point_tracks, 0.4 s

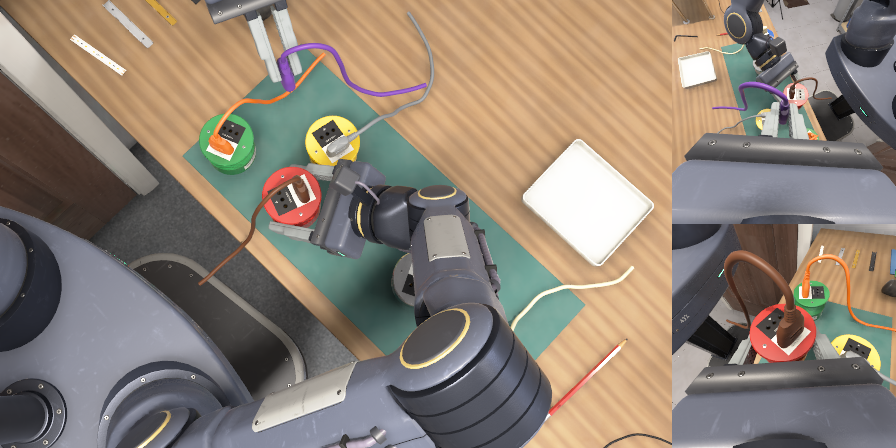R -59 -32 962, -78 -14 60, 31 -93 19, 69. L -58 -173 811, 26 80 54, -93 36 -7, 13. Camera 1034, 0 -20 -98
0: (363.8, 210.7, 0.890)
1: (278.0, 230.7, 0.954)
2: (300.3, 167.1, 0.971)
10: (246.5, -44.3, 0.746)
11: (268.2, 69.9, 0.809)
12: (296.4, 59.6, 0.812)

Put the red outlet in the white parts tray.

0: (390.9, 164.7, 0.820)
1: (297.4, 179.8, 0.886)
2: (322.5, 121.0, 0.900)
10: (252.1, -28.4, 0.746)
11: (279.0, 82.3, 0.811)
12: (296.0, 76.1, 0.812)
